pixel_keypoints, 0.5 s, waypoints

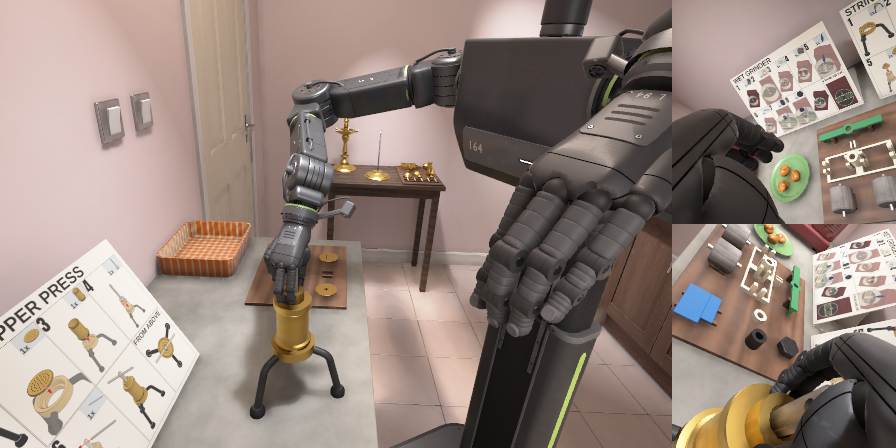R -72 117 685, -2 91 42, -34 39 -85, 32, tips 12 17 104, 20 61 105, 5 63 105, -8 34 48, -18 34 44. L 133 36 247, -4 92 40, 91 -14 40, 81, tips 13 10 103, 18 -89 104, 3 -90 105, -11 -90 102, -24 -88 86. Base. Camera 599, 4 -92 -40

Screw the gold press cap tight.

R456505500471592488441607507t500496500i500504500m500502500r500499500l500500500 L771280499763561499652609498 B500500500
